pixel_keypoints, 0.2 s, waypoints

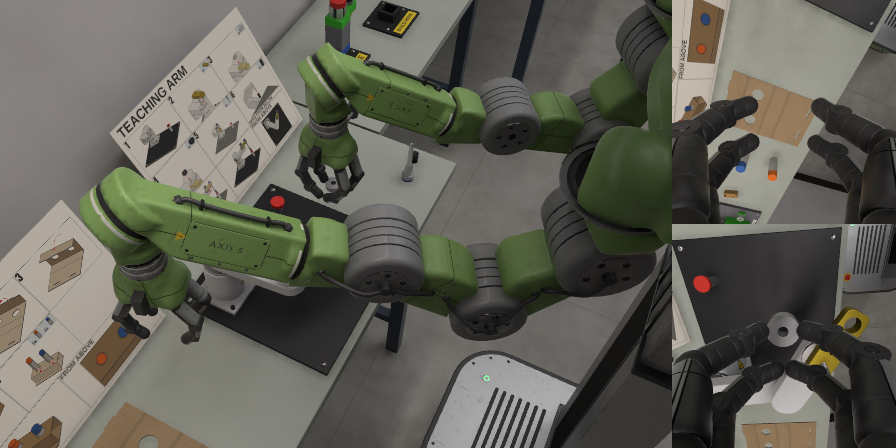R -13 -62 1209, -1 60 80, 87 40 -29, 21, tips 18 -19 146, 18 18 146, -18 8 143, -18 -8 143. L -234 137 969, 0 61 79, 99 11 -8, 43, tips 18 29 146, 18 -30 147, -18 -30 147, -18 30 147. Base. Camera 1155, 0 -61 -80

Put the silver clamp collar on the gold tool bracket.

R493404462486471464499482465t500509497i500488496m500499500r500500500 L314575500357649500310641500i500499499m500499499r500500500 B500500500
